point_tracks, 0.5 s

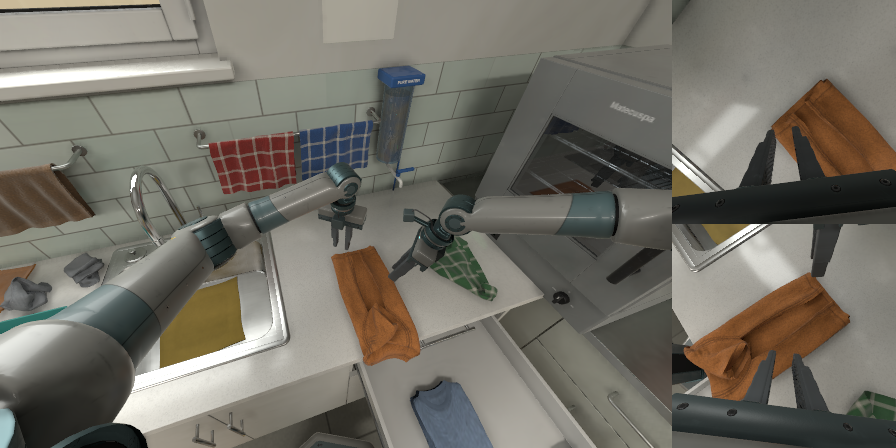R 170 136 742, -36 60 71, 44 -56 70, 27. L 18 62 833, 0 65 76, 94 25 -22, 27. Base. Head 8 45. Camera 1628, 0 -70 -71
0: (419.7, 248.3, 0.657)
1: (392.4, 276.6, 0.726)
2: (397.0, 265.3, 0.759)
10: (341.3, 217.4, 0.742)
11: (347.6, 244.5, 0.828)
12: (333.7, 240.6, 0.838)
base: (0.000, 0.000, 0.000)
head: (0.139, 0.784)

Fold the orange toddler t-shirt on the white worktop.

0: (406.5, 230.1, 0.701)
1: (385.4, 261.5, 0.765)
2: (386.6, 250.0, 0.799)
10: (328.2, 218.0, 0.744)
11: (340.5, 246.8, 0.819)
12: (329.3, 240.5, 0.844)
